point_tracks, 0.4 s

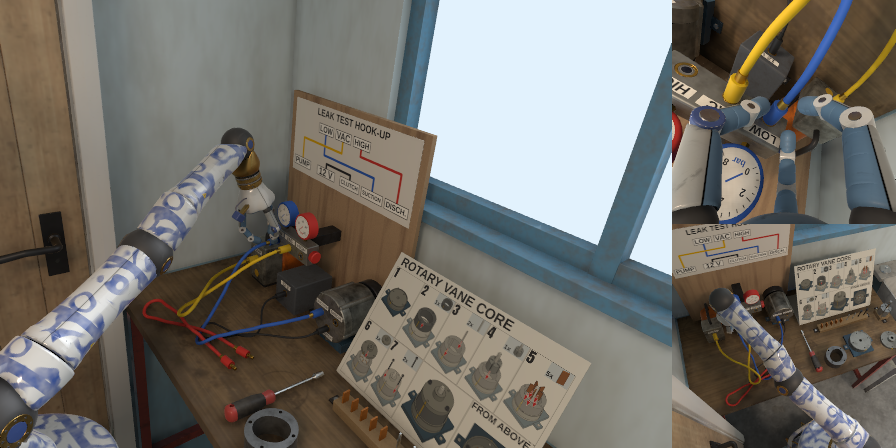R -173 30 1207, 19 83 52, -68 -27 68, 36, tips 0 -25 146, 21 12 146, -23 19 147. Base. Camera 1536, 10 -91 -41
0: (253.1, 193.8, 1.145)
1: (273.0, 238.2, 1.188)
2: (260.0, 231.7, 1.226)
3: (0.000, -0.025, 0.146)
4: (0.021, 0.012, 0.146)
5: (-0.023, 0.019, 0.147)
base: (0.000, 0.000, 0.000)

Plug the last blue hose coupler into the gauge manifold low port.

0: (252.2, 192.4, 1.141)
1: (272.3, 237.2, 1.183)
2: (259.2, 230.5, 1.223)
3: (0.000, -0.025, 0.147)
4: (0.022, 0.012, 0.146)
5: (-0.031, 0.005, 0.148)
